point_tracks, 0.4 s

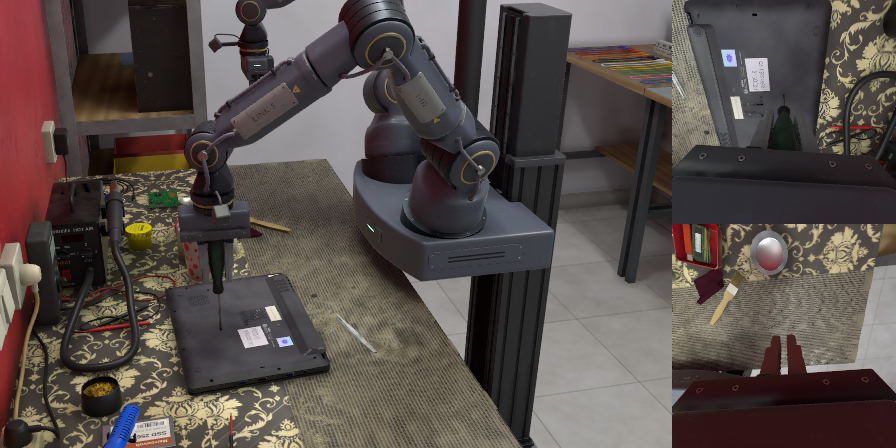R -190 -280 1886, -1 91 40, -24 -39 89, 8. L -197 84 1329, -1 91 41, -98 8 -19, 26. Base. Camera 747, 1 -91 -41
0: (252.4, 53.1, 1.838)
1: (255.1, 105.6, 1.874)
2: (253.3, 102.6, 1.899)
10: (212.3, 206.8, 1.280)
11: (202.1, 274.6, 1.325)
12: (230.2, 272.2, 1.333)
base: (0.000, 0.000, 0.000)

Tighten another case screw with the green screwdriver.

0: (252.4, 53.0, 1.838)
1: (255.1, 105.6, 1.873)
2: (253.3, 102.4, 1.899)
10: (213.1, 208.8, 1.282)
11: (213.0, 273.4, 1.337)
12: (221.1, 277.1, 1.325)
